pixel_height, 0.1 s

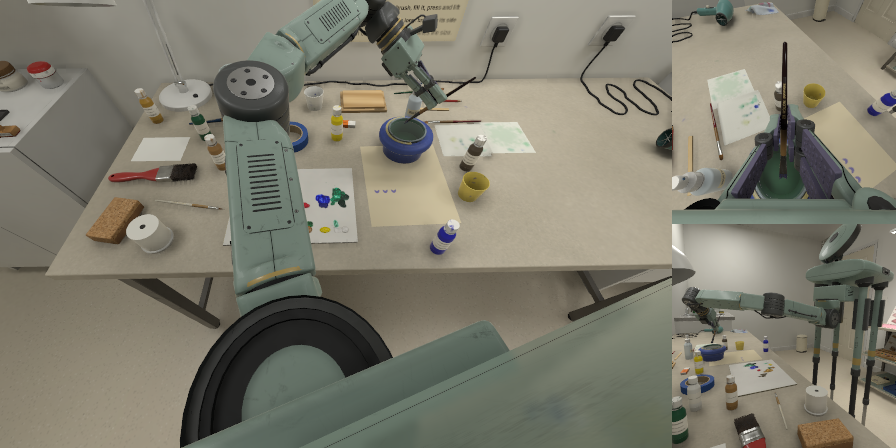R 229 356 580, 71 63 -32, -41 0 -91, 8. Base. Head -20 57. Camera 535, 0 84 54, 100 0 0

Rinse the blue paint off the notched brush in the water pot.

R428112143500500500492 B500500500
